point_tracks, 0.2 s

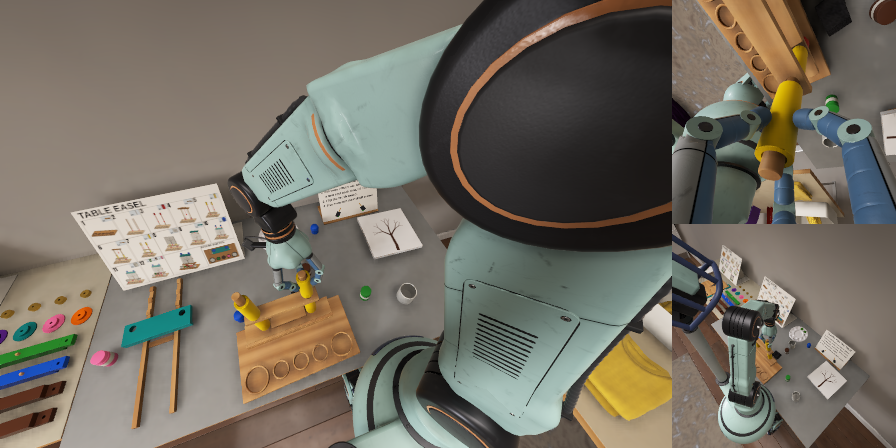R -78 129 523, 17 75 64, 65 -58 50, 26, tips 0 -21 146, 15 9 146, -21 13 146. Base. Head -17 53. Camera 1562, 0 -61 -79
0: (285.4, 242.8, 0.446)
1: (294.3, 285.4, 0.511)
2: (308.6, 271.4, 0.535)
3: (0.000, -0.021, 0.146)
4: (0.015, 0.009, 0.146)
5: (-0.021, 0.013, 0.146)
base: (0.000, 0.000, 0.000)
head: (-0.300, 0.918)

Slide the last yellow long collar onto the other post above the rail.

0: (287.6, 248.2, 0.460)
1: (298.1, 286.6, 0.530)
2: (307.5, 277.3, 0.545)
3: (0.000, -0.013, 0.143)
4: (0.007, 0.006, 0.143)
5: (-0.011, 0.005, 0.141)
head: (-0.299, 0.918)
